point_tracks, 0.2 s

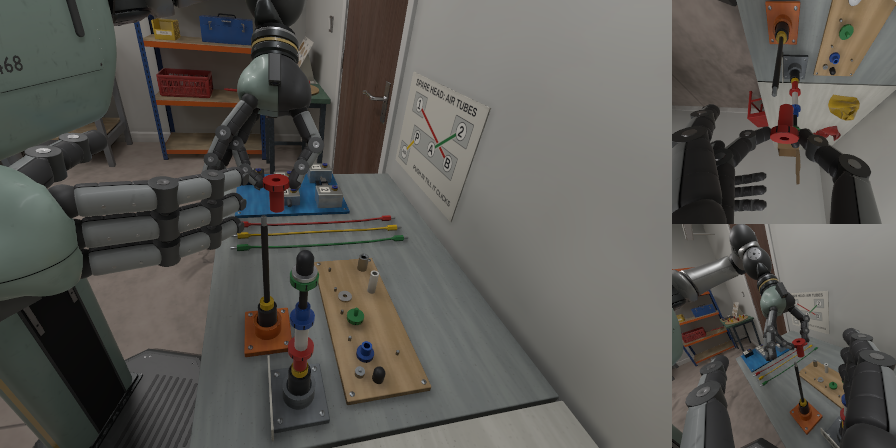R -152 -42 272, 38 -43 82, 90 39 -21, 126, tips 0 -75 145, 23 74 147, 0 74 147, -23 74 147. L -77 -60 419, 0 100 0, 98 0 17, 27, tips 0 24 144, 23 -79 145, 0 -21 146, -23 -79 145. Base. Camera 503, 9 -82 -56
0: (-35.7, 240.7, 0.173)
1: (87.6, 142.7, 0.287)
2: (225.4, 205.2, 0.257)
3: (0.000, -0.075, 0.145)
4: (0.023, 0.074, 0.147)
5: (0.000, 0.074, 0.147)
6: (-0.023, 0.074, 0.147)
10: (274.3, 82.2, 0.418)
11: (293.1, 176.4, 0.423)
12: (255.7, 175.6, 0.414)
13: (0.000, 0.024, 0.144)
14: (0.023, -0.079, 0.145)
15: (0.000, -0.021, 0.146)
16: (-0.023, -0.079, 0.145)
base: (0.000, 0.000, 0.000)

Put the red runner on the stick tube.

0: (-35.7, 240.0, 0.173)
1: (88.0, 142.6, 0.287)
2: (225.8, 205.0, 0.256)
10: (261.9, 85.0, 0.423)
11: (273.8, 178.1, 0.426)
12: (248.4, 177.3, 0.421)
13: (0.000, 0.010, 0.140)
14: (0.023, -0.078, 0.145)
15: (0.000, 0.001, 0.138)
16: (-0.023, -0.078, 0.145)
